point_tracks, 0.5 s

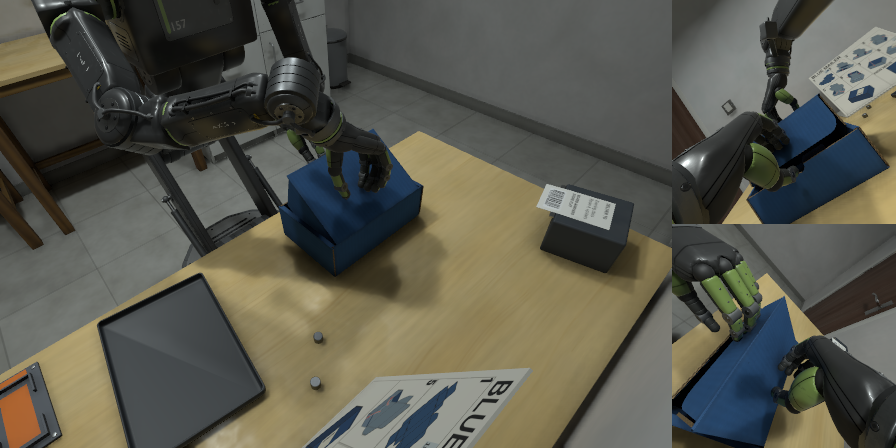R 32 -65 670, 10 80 59, 75 -45 48, 26, tips 15 26 124, 20 68 125, 4 67 125, -13 68 121, -27 70 109. L -28 -118 758, 49 87 1, -35 19 92, 36, tips 15 -21 124, 21 -72 125, 4 -72 125, -13 -73 122, -28 -75 109. Base. Camera 1327, -5 -72 -70
0: (348.5, 119.2, 0.600)
1: (343.8, 191.1, 0.659)
2: (363.3, 180.4, 0.682)
3: (0.015, 0.026, 0.124)
4: (0.020, 0.068, 0.125)
5: (0.004, 0.067, 0.125)
6: (-0.013, 0.068, 0.121)
7: (-0.027, 0.070, 0.109)
10: (291.2, 109.1, 0.757)
11: (316.5, 167.4, 0.784)
12: (325.7, 157.9, 0.733)
13: (0.015, -0.021, 0.124)
14: (0.021, -0.072, 0.125)
15: (0.004, -0.072, 0.125)
16: (-0.013, -0.073, 0.122)
17: (-0.028, -0.075, 0.109)
base: (0.000, 0.000, 0.000)

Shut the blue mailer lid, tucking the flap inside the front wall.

0: (344.7, 120.8, 0.608)
1: (340.4, 191.6, 0.667)
2: (359.7, 181.1, 0.690)
4: (0.022, 0.068, 0.125)
10: (293.8, 117.8, 0.768)
11: (318.5, 175.1, 0.796)
12: (328.0, 166.2, 0.743)
14: (0.021, -0.073, 0.125)
15: (0.005, -0.074, 0.126)
